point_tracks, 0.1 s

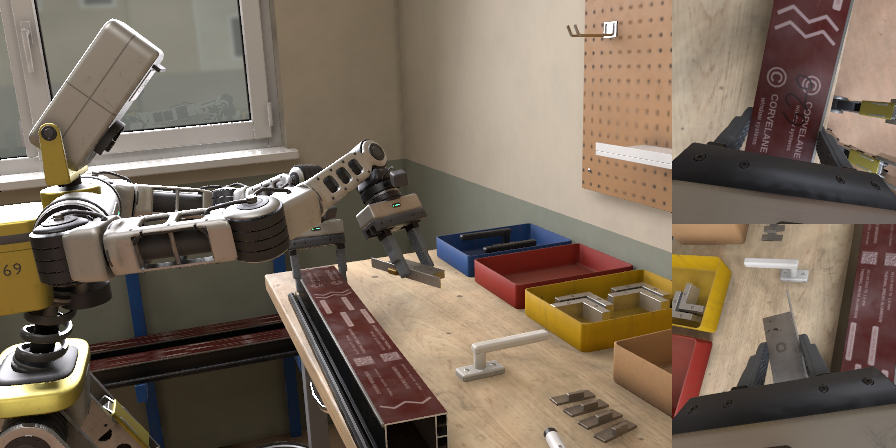R 135 72 1140, 40 88 -24, -80 21 -56, 43. L -29 118 1321, 14 99 -9, -97 12 -20, 78. Camera 476, -7 -97 -24
0: (385.0, 203.5, 1.169)
1: (427.6, 260.8, 1.158)
2: (400.7, 269.7, 1.123)
10: (312.2, 222.6, 1.332)
11: (296.2, 285.9, 1.312)
12: (344.6, 279.0, 1.331)

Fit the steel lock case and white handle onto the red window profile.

0: (367.7, 208.3, 1.144)
1: (405.1, 269.7, 1.120)
2: (378.3, 276.3, 1.097)
10: (312.4, 222.6, 1.332)
11: (298.7, 285.5, 1.312)
12: (342.1, 279.4, 1.330)
